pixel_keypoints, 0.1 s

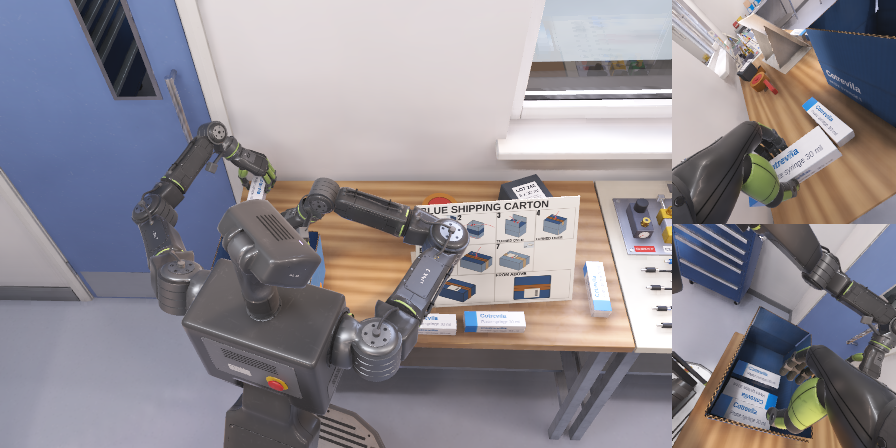R -111 64 1579, 10 69 72, -94 -16 29, 50, tips 15 14 125, 21 79 126, 4 79 125, -13 79 121, -28 81 109. L -232 -109 1852, 4 61 79, -99 -9 12, 38, tips 15 -20 124, 21 -73 125, 4 -73 125, -13 -73 122, -27 -70 109. Base. Camera 2331, -7 -61 -79

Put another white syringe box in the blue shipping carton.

R472486488488542487467532489t500500500i500501500m500500500r500500500l500500500 L416396464414439465429440466t500481496i500511498m500506499r500503499l500500500 B500500500
